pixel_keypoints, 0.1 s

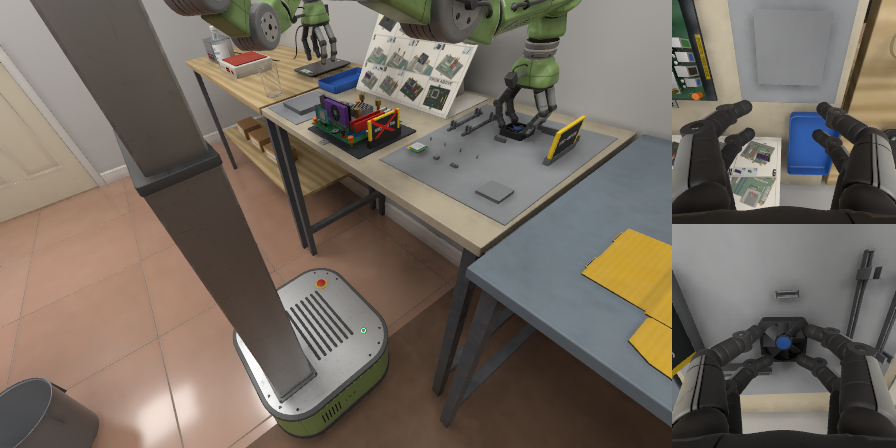R 443 -244 730, 13 73 67, -55 -50 66, 47, tips 19 -32 147, 18 31 147, -18 22 144, -18 -21 144. L -51 -553 998, 13 74 66, -56 -50 66, 72, tips 18 44 147, 18 -44 147, -18 -44 147, -18 44 147. Base. Camera 1193, -13 -74 -66

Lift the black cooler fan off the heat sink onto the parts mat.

R696269501692355503669344497t500502499i500498500m500506502r500493502 L477185501477247501491252501t500500500i500500500m500500500r500500500 B500500500
